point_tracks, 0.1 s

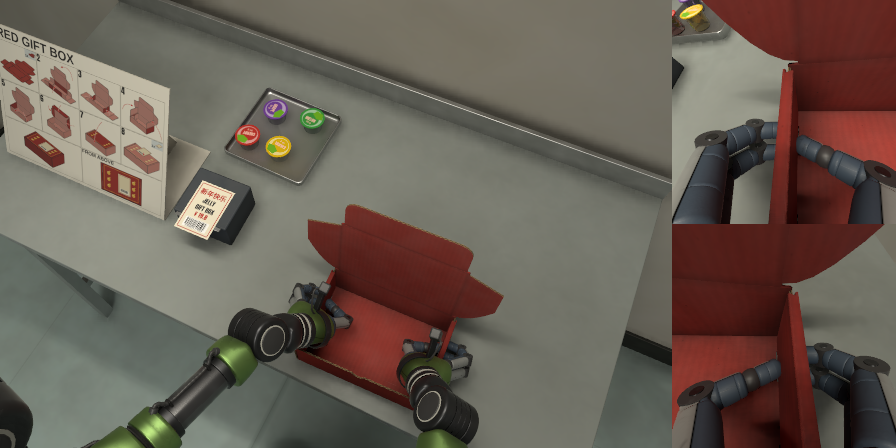R 202 229 1144, 44 -20 87, 89 24 -40, 5, tips 0 -10 125, 12 14 129, -12 10 128. L -27 141 1189, 15 -30 94, 89 45 0, 5, tips 0 18 127, 12 -5 131, -12 -2 130. Base. Camera 1147, -2 -45 -89
0: (422.5, 372.1, 1.039)
1: (436.7, 343.7, 1.149)
2: (449.5, 348.0, 1.139)
3: (0.000, -0.010, 0.125)
4: (0.012, 0.014, 0.129)
5: (-0.012, 0.010, 0.128)
10: (309.2, 323.8, 1.076)
11: (326.6, 298.4, 1.189)
12: (315.2, 292.7, 1.189)
13: (0.000, 0.018, 0.127)
14: (0.012, -0.005, 0.131)
15: (-0.012, -0.002, 0.130)
base: (0.000, 0.000, 0.000)

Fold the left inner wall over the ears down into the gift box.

0: (420.7, 375.2, 1.049)
1: (437.3, 345.3, 1.156)
2: (447.5, 348.7, 1.148)
3: (0.000, -0.008, 0.125)
4: (0.012, 0.008, 0.127)
5: (-0.012, 0.008, 0.127)
10: (308.7, 327.9, 1.084)
11: (325.2, 299.4, 1.196)
12: (315.9, 294.8, 1.195)
13: (0.000, 0.014, 0.125)
14: (0.012, 0.002, 0.126)
15: (-0.012, 0.001, 0.128)
